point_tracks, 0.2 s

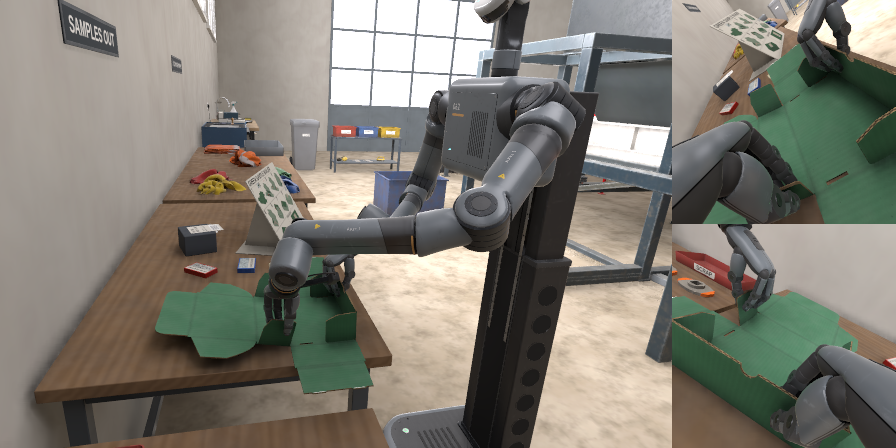R 9 182 1146, 1 100 4, -95 2 -32, 0, tips 17 38 123, 24 52 125, 6 51 123, -13 49 121. L -113 227 946, -4 95 30, 34 30 -89, 4, tips 17 -33 124, 24 -53 125, 6 -53 125, -13 -57 121. Base. Camera 563, 4 -95 -30
0: (337.9, 246.0, 1.142)
1: (341.7, 289.7, 1.150)
2: (334.8, 290.2, 1.143)
3: (0.017, 0.038, 0.123)
4: (0.024, 0.052, 0.125)
5: (0.006, 0.051, 0.123)
6: (-0.013, 0.049, 0.121)
10: (285.1, 275.4, 0.910)
11: (286.0, 327.1, 0.935)
12: (283.5, 321.7, 0.956)
13: (0.017, -0.033, 0.124)
14: (0.024, -0.053, 0.125)
15: (0.006, -0.053, 0.125)
16: (-0.013, -0.057, 0.121)
base: (0.000, 0.000, 0.000)

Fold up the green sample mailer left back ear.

0: (337.8, 250.5, 1.146)
1: (342.0, 293.9, 1.155)
2: (335.1, 294.5, 1.149)
3: (0.020, 0.062, 0.113)
4: (0.023, 0.038, 0.118)
5: (0.006, 0.047, 0.121)
6: (-0.012, 0.045, 0.119)
10: (284.1, 276.2, 0.910)
11: (285.0, 327.4, 0.937)
12: (282.9, 322.9, 0.955)
13: (0.018, -0.047, 0.120)
14: (0.024, -0.050, 0.122)
15: (0.006, -0.053, 0.123)
16: (-0.013, -0.055, 0.120)
